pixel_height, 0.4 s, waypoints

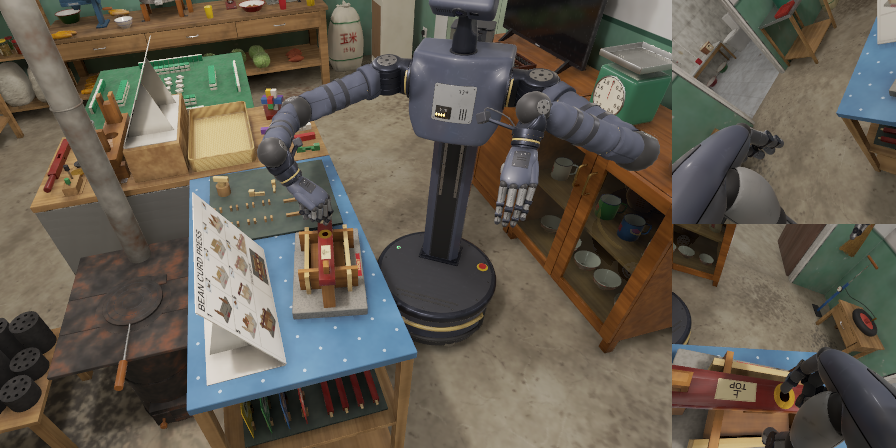R -95 765 908, -6 100 4, 92 7 -38, 27, tips 15 18 124, 15 76 126, 6 44 75, -10 40 66, -21 39 60. L 358 660 806, 0 100 0, 38 0 93, 96, tips 15 12 123, 21 -106 124, 4 -106 125, -13 -107 122, -28 -104 102. Base. Camera 957, -3 65 75, 100 5 0

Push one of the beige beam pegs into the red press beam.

R308212196501535501496t500502500i500497500m500500500r500500499l500500499 L502204297 B500500500
